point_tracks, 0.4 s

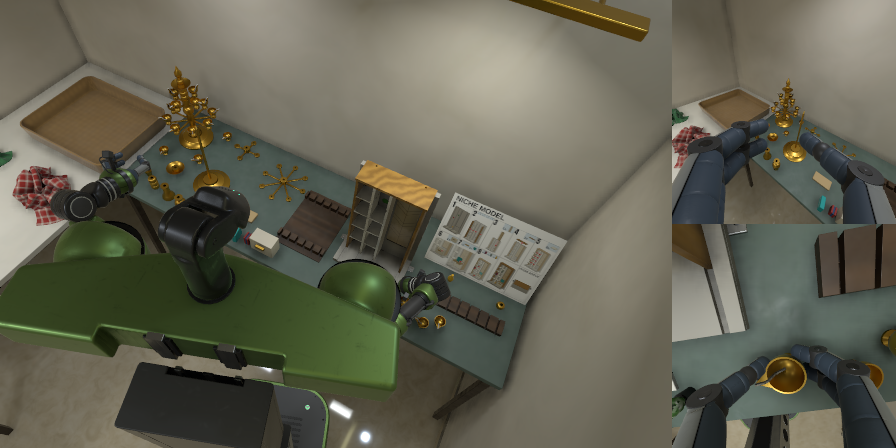R 254 281 1558, -3 50 86, 85 47 -25, 26, tips 0 -23 145, 12 16 146, -12 24 146. L -569 -177 1164, -14 -58 80, 99 -7 13, 34, tips 0 26 145, 12 -25 147, -12 -25 146. Base. Camera 2276, 6 -56 -83
0: (409.7, 286.9, 1.454)
1: (398.3, 295.8, 1.563)
2: (409.5, 302.2, 1.552)
3: (0.000, -0.023, 0.145)
4: (0.012, 0.016, 0.146)
5: (-0.012, 0.024, 0.146)
10: (117.1, 180.6, 1.068)
11: (139.1, 158.2, 1.167)
12: (118.7, 159.1, 1.160)
13: (0.000, 0.026, 0.145)
14: (0.012, -0.025, 0.147)
15: (-0.012, -0.025, 0.146)
base: (0.000, 0.000, 0.000)

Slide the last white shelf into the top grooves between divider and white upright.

0: (409.5, 287.2, 1.458)
1: (399.9, 297.2, 1.565)
2: (407.4, 301.5, 1.557)
3: (0.000, -0.020, 0.144)
4: (0.012, 0.015, 0.146)
5: (-0.012, 0.018, 0.145)
10: (116.8, 180.7, 1.067)
11: (138.8, 158.4, 1.167)
12: (118.4, 159.3, 1.160)
